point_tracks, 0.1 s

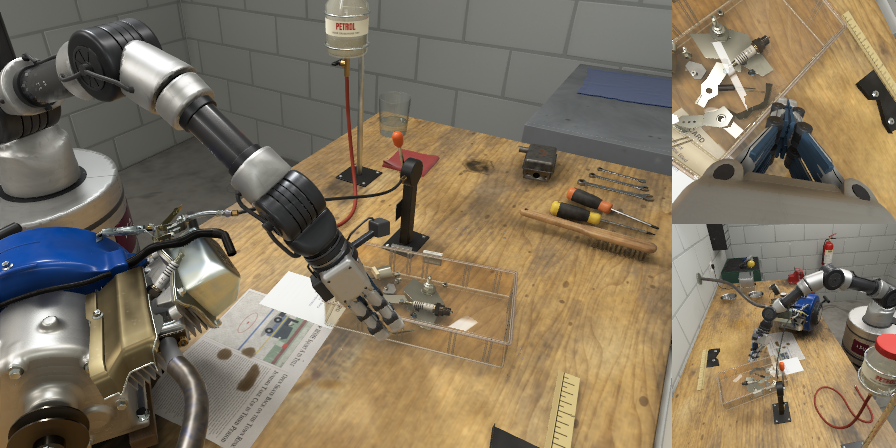R 78 157 802, 54 71 46, 18 43 -88, 0. Camera 637, -1 -83 -55
0: (343.9, 272.3, 0.748)
1: (382.8, 319.2, 0.811)
2: (386.2, 326.9, 0.793)

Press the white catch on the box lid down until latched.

0: (343.9, 269.8, 0.752)
1: (382.5, 316.6, 0.816)
2: (385.9, 324.2, 0.798)
